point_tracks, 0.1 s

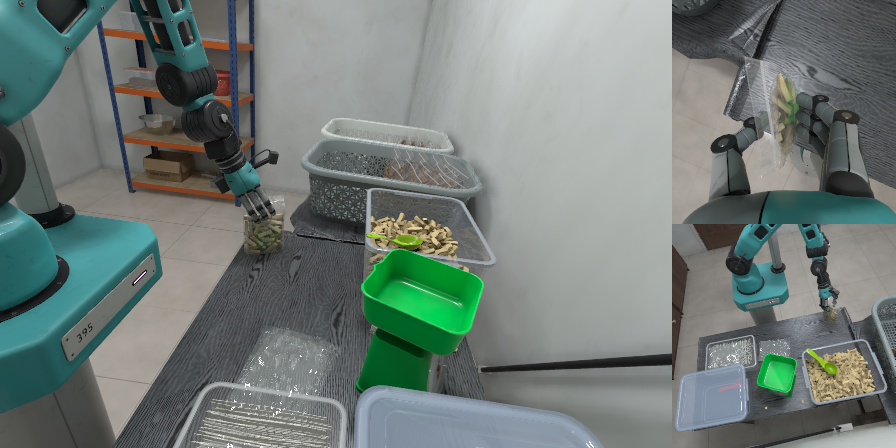R -170 -31 797, 35 73 59, 37 47 -80, 25, tips 0 -21 121, 19 19 123, 0 19 123, -19 19 123. Camera 1216, 10 -88 -46
0: (234.8, 166.8, 0.727)
1: (259.6, 205.6, 0.815)
2: (263.5, 214.0, 0.779)
3: (0.000, -0.021, 0.121)
4: (0.019, 0.019, 0.123)
5: (0.000, 0.019, 0.123)
6: (-0.019, 0.019, 0.123)

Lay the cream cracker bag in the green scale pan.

0: (234.8, 166.8, 0.727)
1: (259.9, 206.3, 0.812)
2: (263.2, 213.3, 0.782)
3: (0.000, -0.017, 0.121)
4: (0.019, 0.015, 0.123)
5: (0.000, 0.014, 0.123)
6: (-0.019, 0.014, 0.123)
